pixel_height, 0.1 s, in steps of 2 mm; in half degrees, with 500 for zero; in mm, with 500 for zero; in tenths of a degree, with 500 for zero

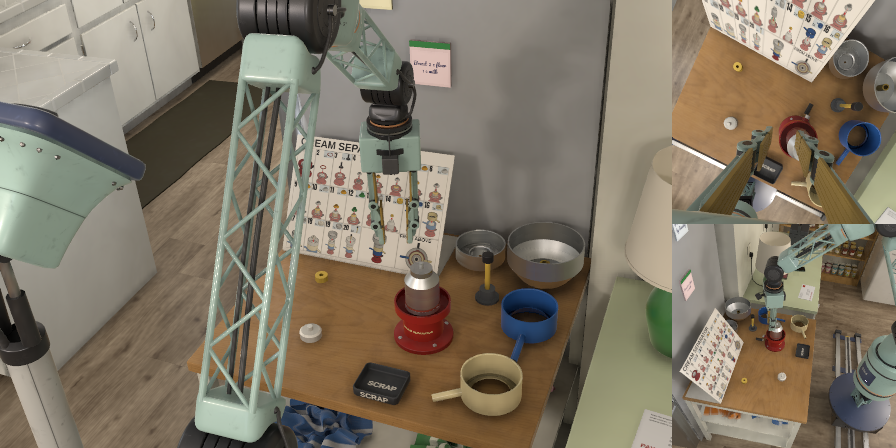R 44 1001 1519, 0 100 0, 100 0 -7, 45. Base. Camera 1992, -4 54 84, 100 8 0

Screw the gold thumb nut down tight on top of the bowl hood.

R374228485500482501500 B500500500
